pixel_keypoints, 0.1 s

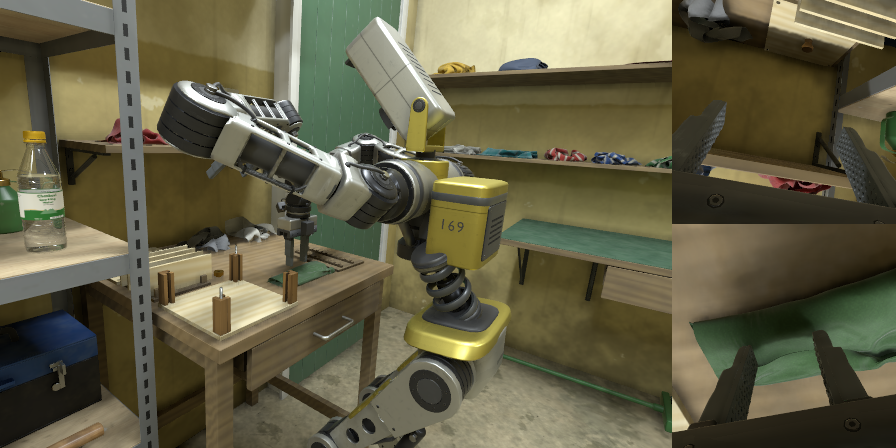R -109 97 1046, -6 97 22, 59 -14 80, 46. L -255 -124 905, -71 45 54, -54 14 -83, 90. Base. Camera 1182, 6 -97 -22

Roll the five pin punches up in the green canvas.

R461493502452560502468552502 L420376494370415501409417497 B500500500
